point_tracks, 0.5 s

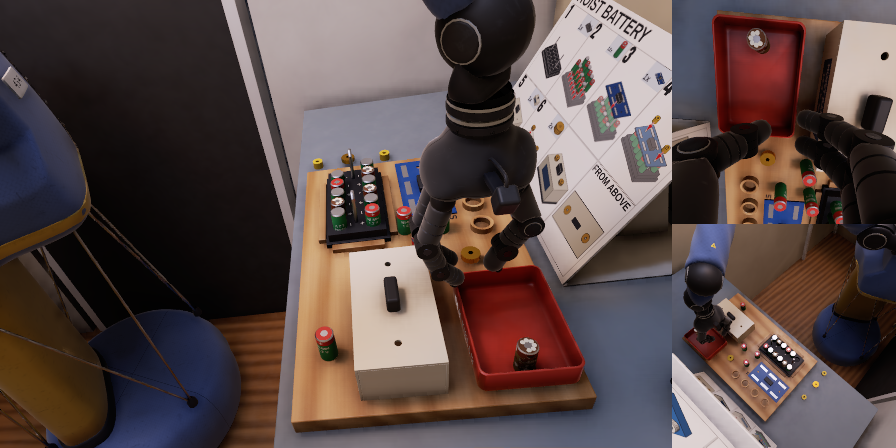R 159 41 539, 15 76 63, -99 14 7, 26, tips 0 -25 177, 15 23 178, -15 23 178. Base. Camera 515, -15 -76 -64
0: (475.4, 173.0, 0.464)
1: (491.1, 255.6, 0.538)
2: (451.5, 260.8, 0.541)
3: (0.000, -0.025, 0.177)
4: (0.015, 0.023, 0.178)
5: (-0.015, 0.023, 0.178)
base: (0.000, 0.000, 0.000)

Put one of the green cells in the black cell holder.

0: (415.7, 130.2, 0.543)
1: (435.5, 207.0, 0.618)
2: (401.5, 212.0, 0.621)
